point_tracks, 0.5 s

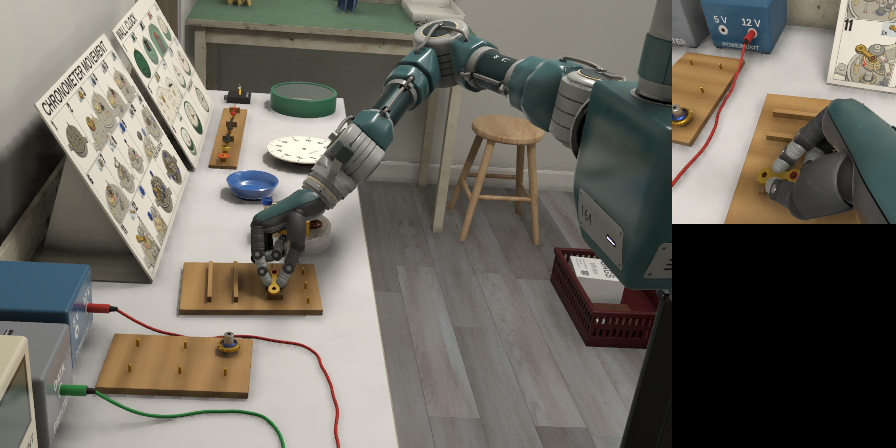R -89 77 1200, -6 98 -20, -100 -6 -1, 0, tips 15 37 124, 16 56 126, 7 44 68, -10 41 60, -22 40 54. Camera 623, 8 -90 -43
0: (279.2, 195.5, 1.223)
1: (280.1, 277.2, 1.200)
2: (266.2, 276.4, 1.200)
3: (0.015, 0.037, 0.124)
4: (0.016, 0.056, 0.126)
5: (0.007, 0.044, 0.068)
6: (-0.010, 0.041, 0.060)
7: (-0.022, 0.040, 0.054)

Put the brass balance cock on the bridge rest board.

0: (278.6, 199.3, 1.225)
1: (279.4, 281.3, 1.205)
2: (265.6, 280.4, 1.205)
3: (0.016, 0.042, 0.123)
4: (0.017, 0.051, 0.124)
7: (-0.021, 0.040, 0.055)
